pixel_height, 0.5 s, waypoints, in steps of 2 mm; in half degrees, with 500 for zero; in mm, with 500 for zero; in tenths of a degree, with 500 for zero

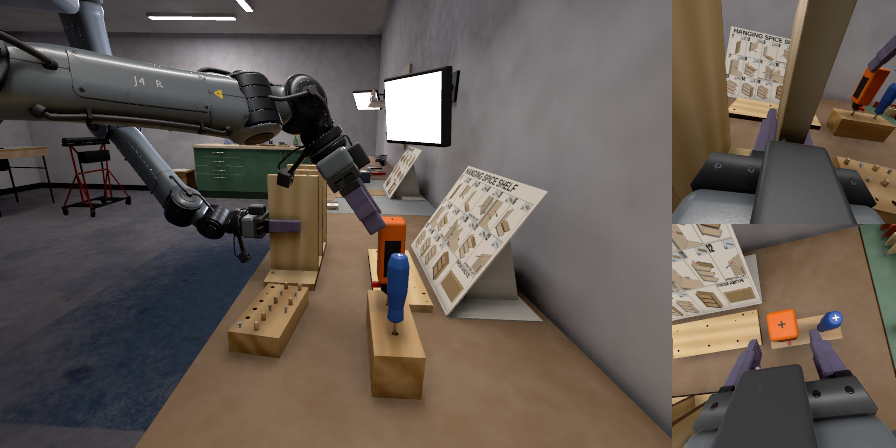R 63 139 519, 58 82 -2, -4 0 -100, 70. L -92 230 774, 100 -1 -7, -7 0 -100, 22. Base. Camera 1227, 1 28 96, 100 -2 0

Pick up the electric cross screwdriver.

R397254512499499499500 L296223499501500499478 B500500500
